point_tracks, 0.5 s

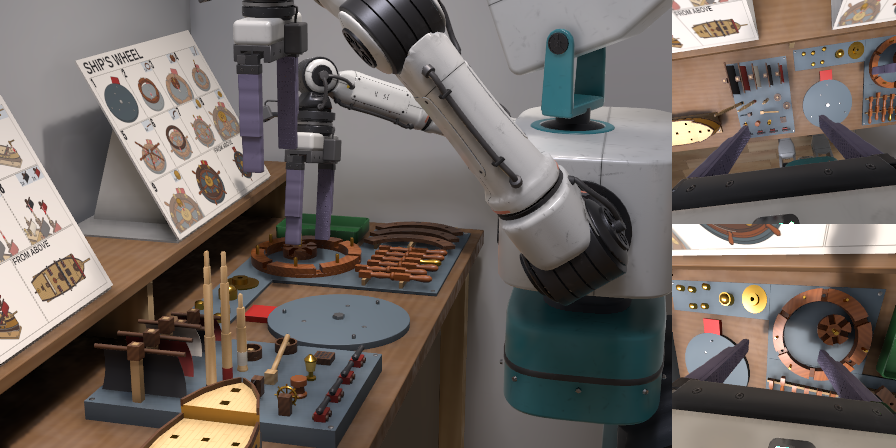R -45 18 1836, -5 100 6, 32 -5 94, 128. L -80 -92 1397, 1 96 27, 26 -27 93, 128. Base. Camera 584, -1 -96 -27
0: (310.9, 160.6, 1.829)
1: (291.2, 236.4, 1.767)
2: (322.6, 231.5, 1.906)
10: (268.4, 52.9, 1.364)
11: (288.0, 137.7, 1.466)
12: (251.2, 162.2, 1.329)
base: (0.000, 0.000, 0.000)

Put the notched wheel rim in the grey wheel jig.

0: (290.9, 161.4, 1.788)
1: (277.0, 245.7, 1.749)
2: (305.2, 223.2, 1.887)
10: (268.2, 53.1, 1.364)
11: (287.9, 137.9, 1.466)
12: (251.2, 162.5, 1.329)
